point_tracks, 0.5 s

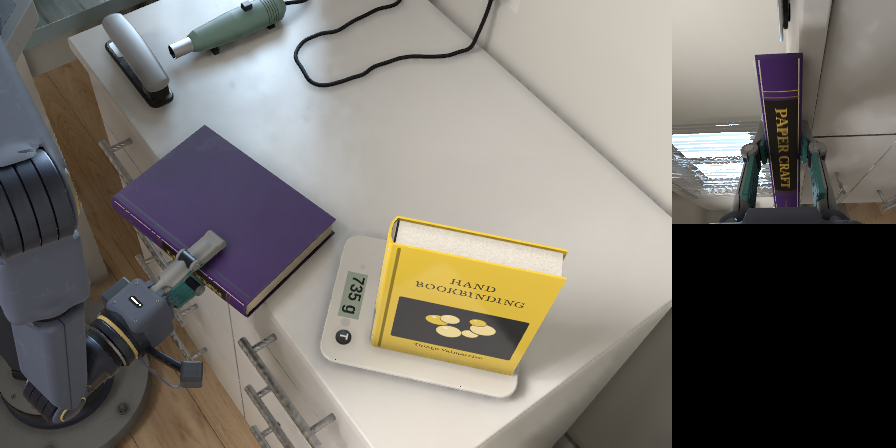R -147 37 934, 65 -62 45, -5 56 83, 32. Camera 817, 4 -56 -83
0: (133.0, 322.4, 0.880)
1: (208.5, 242.5, 0.912)
2: (212.1, 265.4, 0.955)

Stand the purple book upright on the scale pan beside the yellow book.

0: (129.7, 310.7, 0.862)
1: (208.6, 240.2, 0.914)
2: (210.1, 250.8, 0.930)
